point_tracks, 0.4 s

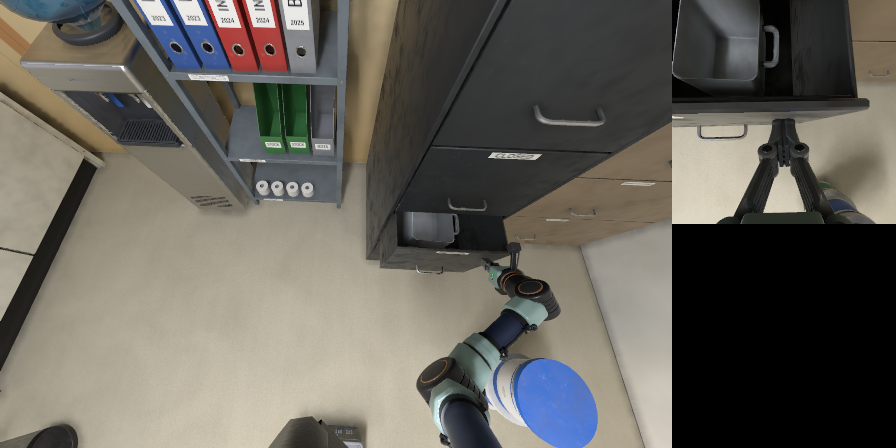R 492 128 797, 9 -21 97, 100 1 -9, 0. Base. Head -50 69. Camera 1441, 0 -36 -93
0: (507.0, 277.9, 0.680)
1: (482.0, 262.0, 0.798)
2: (488.4, 262.2, 0.796)
base: (0.000, 0.000, 0.000)
head: (-0.874, 1.200)

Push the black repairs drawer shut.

0: (502.2, 253.8, 0.705)
1: (478.7, 241.3, 0.822)
2: (485.1, 241.4, 0.820)
head: (-0.876, 1.199)
